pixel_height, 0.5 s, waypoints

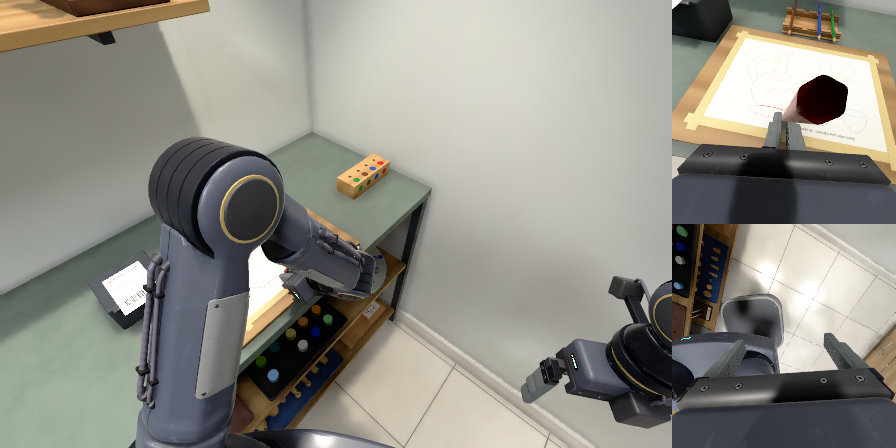R 319 462 127, 0 100 0, 98 0 -20, 110. L -111 588 422, -63 63 44, 57 -1 82, 6. Base. Camera 628, 0 71 71, 100 0 0

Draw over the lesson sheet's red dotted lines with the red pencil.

R577402165500500500500 L280277044498499500494 B500500500
